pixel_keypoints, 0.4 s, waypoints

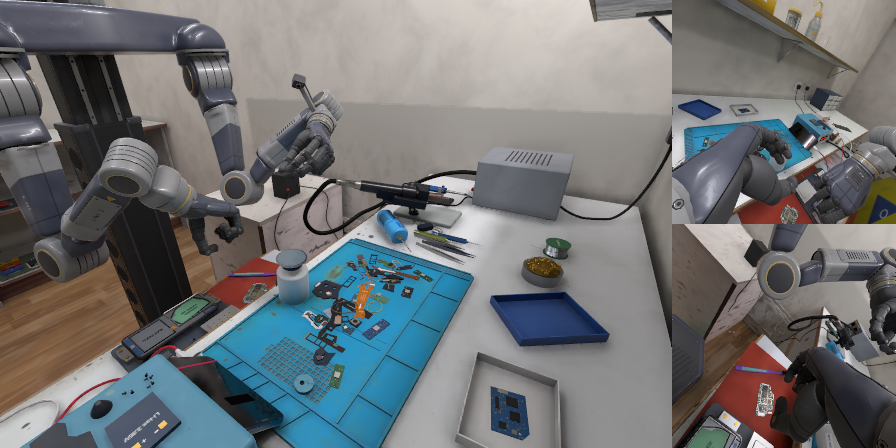R -230 51 660, 17 90 40, 52 -43 74, 11, tips 17 28 107, 18 66 108, 6 43 75, -10 40 66, -21 39 59. L -95 -113 653, -63 74 -23, -59 -27 76, 24, tips 15 -27 124, 24 -66 125, 6 -66 125, -10 -40 66, -22 -39 60. Base. Camera 1149, -4 -89 -45

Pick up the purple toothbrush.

R400484609417560602423546612t500500500i500501500m500500500r500500500l500500500 L496377518446405477456415491t500500500i500501500m500500500r500500500l500501500 B500500500
